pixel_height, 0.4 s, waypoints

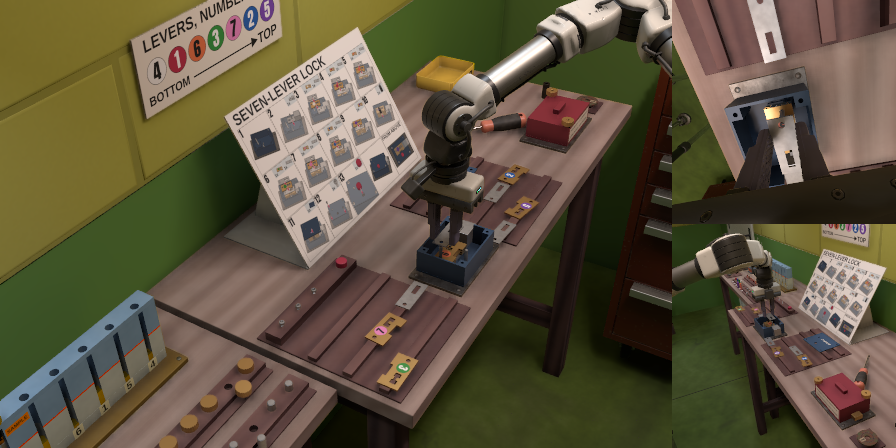R 152 821 1085, 1 100 -1, -84 1 54, 25. Base. Camera 882, -2 59 81, 100 4 0

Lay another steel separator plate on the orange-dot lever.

R443239050500498500475 B500500500
